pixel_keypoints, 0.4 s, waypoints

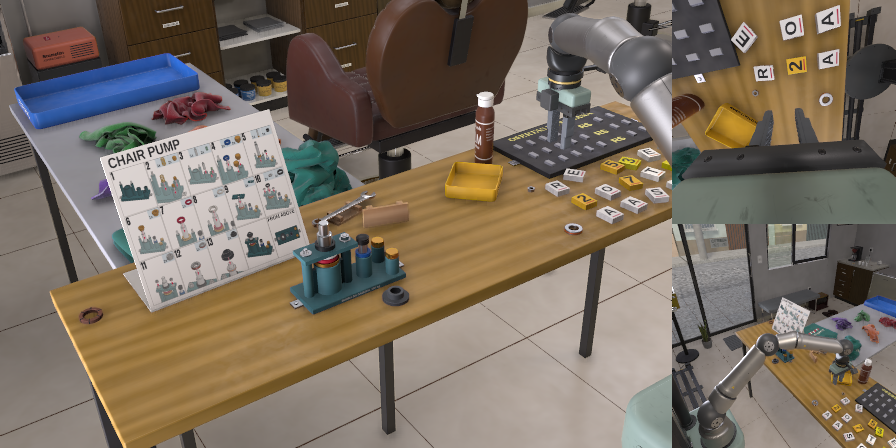R 464 -176 1638, 6 86 51, 43 44 -79, 31. Base. Camera 861, -6 -86 -51

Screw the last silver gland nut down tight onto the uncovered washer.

R726291500713366500729379500 B500480500
